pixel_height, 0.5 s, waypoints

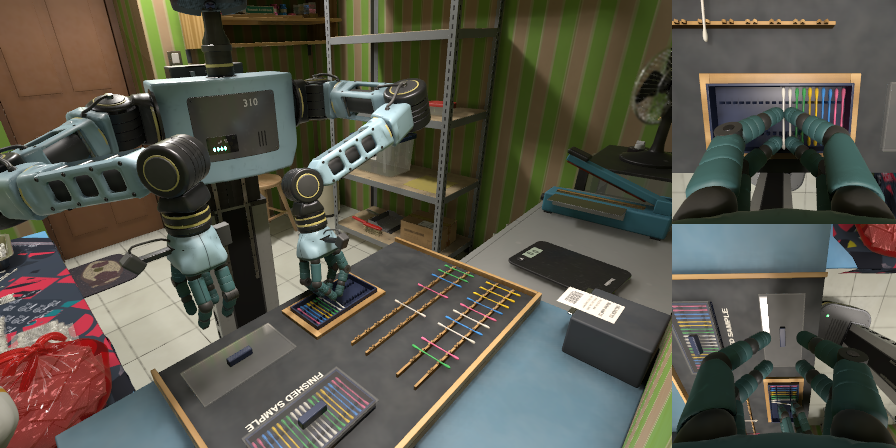R -206 347 455, 0 100 0, -68 0 73, 26, tips 19 -21 131, 19 21 131, -19 21 131, -19 -21 131. L -32 448 630, 19 96 -21, -73 0 -68, 0, tips 19 7 131, 19 -8 130, -19 -9 131, -19 9 131. Base. Camera 492, -2 43 90, 100 4 0

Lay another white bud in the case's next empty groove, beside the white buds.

R208306145500500500501t500500500i500500500m500500500r500500500 L331282062499500498512t500508500i500494500m500496500r500504500 B500500500
